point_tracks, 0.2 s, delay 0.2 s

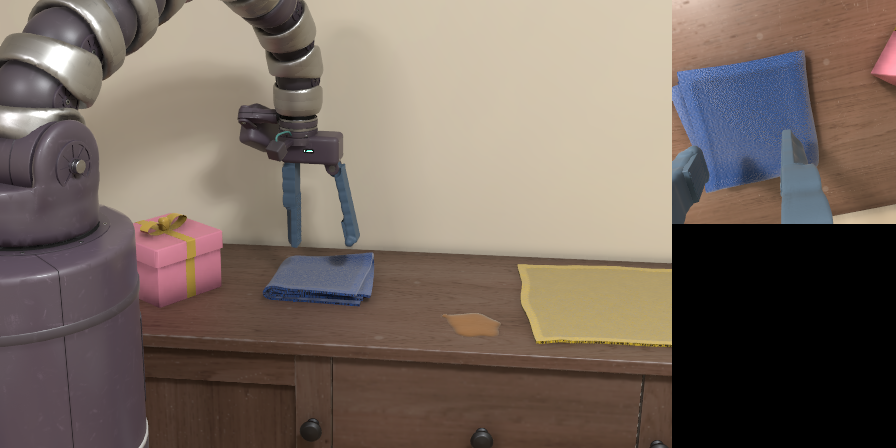R -62 24 1892, 0 95 32, -98 -6 18, 80. Camera 1506, 0 -95 -32
0: (297.8, 168.6, 1.854)
1: (327.6, 238.9, 1.882)
2: (269.9, 235.2, 1.901)

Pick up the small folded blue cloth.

0: (298.7, 199.3, 1.861)
1: (328.4, 268.9, 1.890)
2: (270.7, 265.1, 1.907)
